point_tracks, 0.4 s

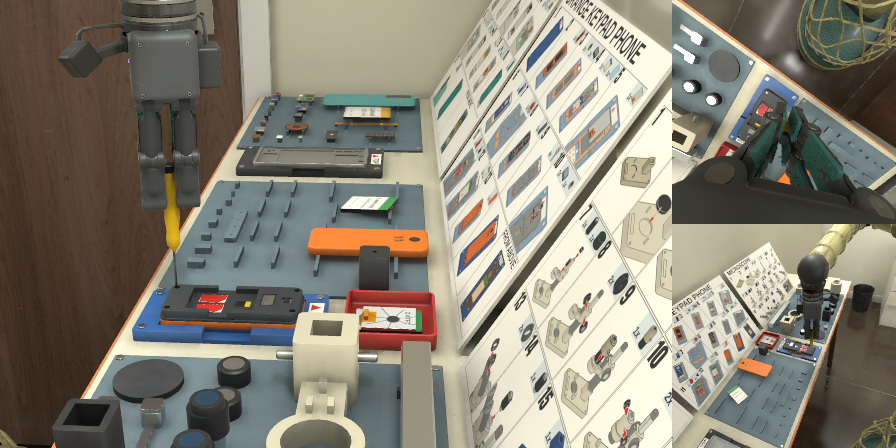R -152 -34 800, -2 92 39, -24 -38 89, 6. Base. Camera 404, 0 -92 -39
0: (161.1, 55.7, 0.753)
1: (170.1, 191.2, 0.788)
2: (168.2, 181.4, 0.811)
base: (0.000, 0.000, 0.000)

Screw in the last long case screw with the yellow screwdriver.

0: (161.4, 60.0, 0.752)
1: (164.3, 193.6, 0.791)
2: (174.9, 186.1, 0.809)
